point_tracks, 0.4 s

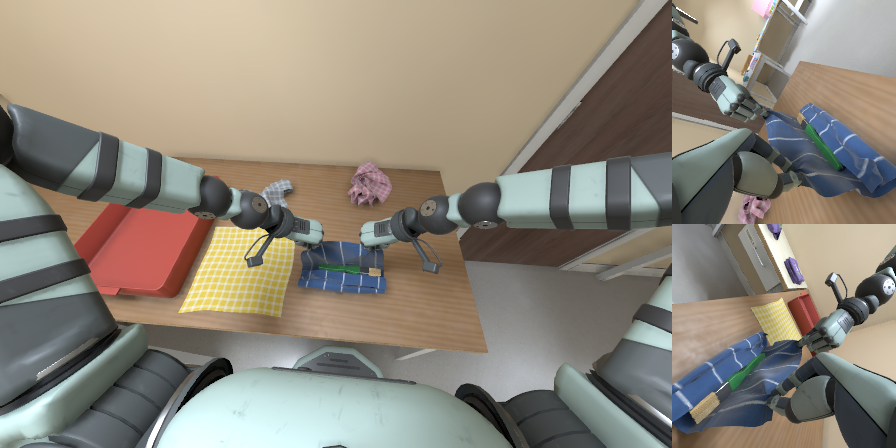R 86 58 555, 1 38 92, -100 -5 3, 0, tips 13 32 105, 15 42 105, 5 38 52, -8 36 47. L -60 54 567, 2 39 92, -100 2 1, 0, tips 14 -30 105, 15 -42 105, 5 -38 53, -9 -37 47. Base. Head 5 55. Camera 640, 0 -57 -82
0: (377.8, 229.1, 0.444)
1: (373.9, 246.7, 0.555)
2: (365.8, 246.3, 0.555)
3: (0.013, 0.032, 0.105)
4: (0.015, 0.042, 0.105)
5: (0.005, 0.038, 0.052)
6: (-0.008, 0.036, 0.047)
10: (304.6, 226.4, 0.457)
11: (307.3, 244.5, 0.567)
12: (315.2, 244.4, 0.567)
13: (0.014, -0.030, 0.105)
14: (0.015, -0.042, 0.105)
15: (0.005, -0.038, 0.053)
16: (-0.009, -0.037, 0.047)
base: (0.000, 0.000, 0.000)
head: (0.088, 0.961)

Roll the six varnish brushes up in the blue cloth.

0: (378.6, 231.8, 0.431)
1: (374.5, 249.2, 0.541)
2: (366.1, 248.8, 0.542)
3: (0.015, 0.050, 0.098)
4: (0.017, 0.024, 0.097)
5: (0.005, 0.038, 0.053)
10: (302.9, 229.2, 0.443)
11: (306.0, 246.9, 0.554)
12: (314.2, 246.7, 0.554)
13: (0.015, -0.050, 0.097)
14: (0.017, -0.024, 0.097)
